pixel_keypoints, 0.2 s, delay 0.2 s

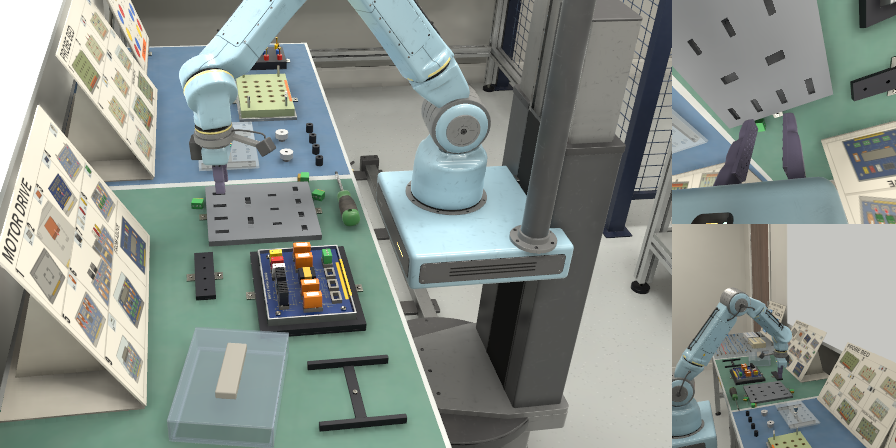R -204 -69 1507, 3 84 54, -1 54 -84, 31. Base. Camera 852, 4 -84 -54

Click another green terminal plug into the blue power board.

R333342531357419526353438530 B500500500
